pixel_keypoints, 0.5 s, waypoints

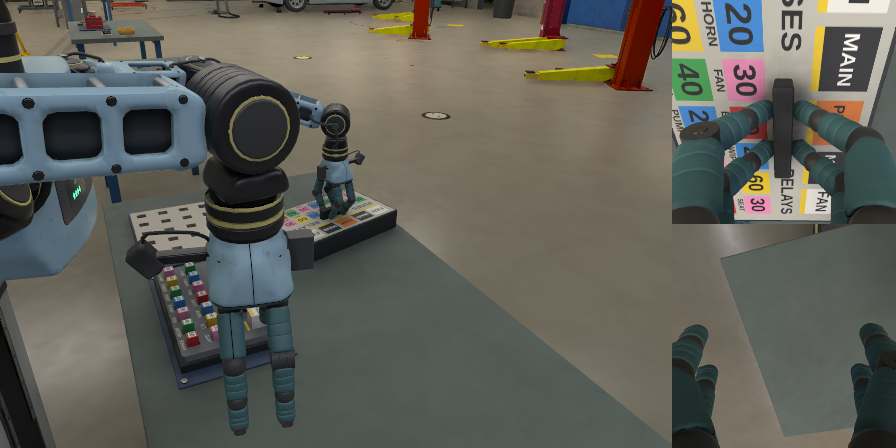R -73 120 475, -2 89 46, -23 -45 86, 112, tips 19 -66 131, 19 66 131, -19 66 131, -19 -66 131. L -5 -35 1277, -2 89 46, 66 36 -66, 12, tips 18 14 131, 19 -15 131, -19 -15 131, -19 13 132. Base. Camera 599, 2 -89 -46

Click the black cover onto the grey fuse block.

R411524500 L498405498499476501495473495t500460468i500552443m500551445r500448443 B500500500
